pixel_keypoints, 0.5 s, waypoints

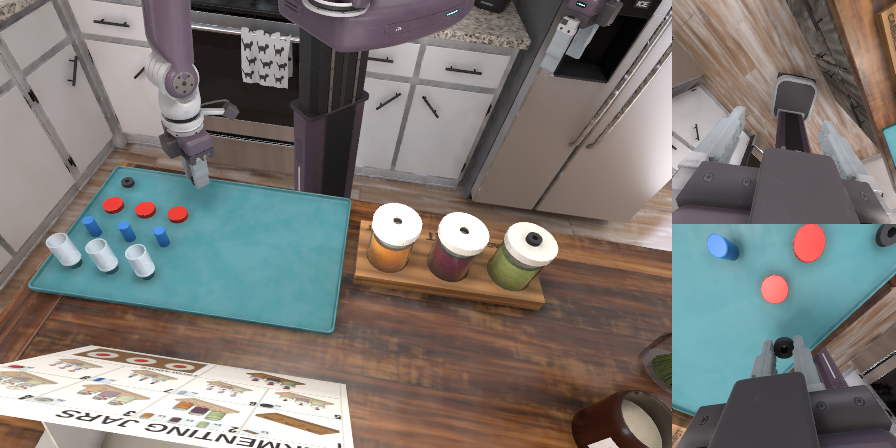R -285 -98 784, -10 64 76, -68 -60 42, 24. L 465 -342 782, -7 64 76, -77 45 -45, 94. Base. Camera 641, 8 -64 -76

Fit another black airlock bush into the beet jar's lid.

R448358405458440425441433408 L759154500710261500738240500 B500500500
